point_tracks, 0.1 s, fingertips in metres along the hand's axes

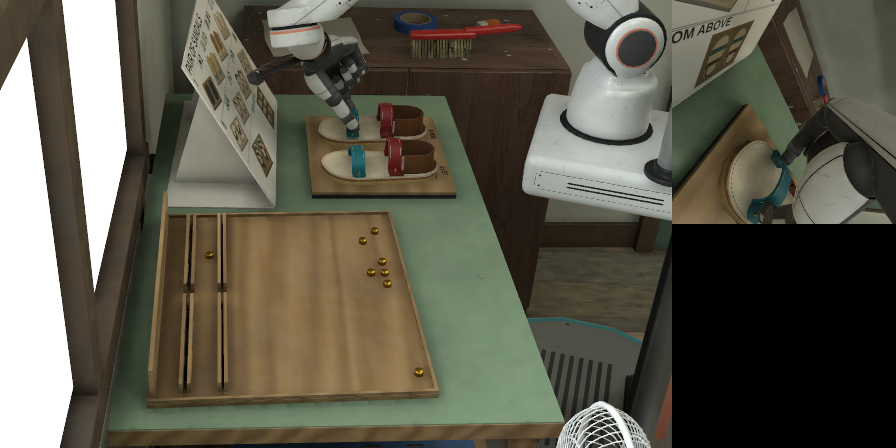R 27 -216 1942, 49 71 50, -7 -54 84, 36, tips 21 27 176, 21 106 178, 9 63 92, -15 60 82, -31 59 74. Base. Camera 923, 4 -84 -54
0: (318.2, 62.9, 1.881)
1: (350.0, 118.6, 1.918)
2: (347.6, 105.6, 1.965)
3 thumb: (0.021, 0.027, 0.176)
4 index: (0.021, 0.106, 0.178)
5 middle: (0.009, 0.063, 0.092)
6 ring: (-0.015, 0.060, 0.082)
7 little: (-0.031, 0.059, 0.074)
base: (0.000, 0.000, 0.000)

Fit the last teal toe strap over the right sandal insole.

0: (318.2, 62.9, 1.881)
1: (350.0, 118.6, 1.918)
2: (347.6, 105.5, 1.965)
3 thumb: (0.021, 0.026, 0.176)
4 index: (0.021, 0.107, 0.178)
6 ring: (-0.014, 0.060, 0.082)
7 little: (-0.030, 0.059, 0.074)
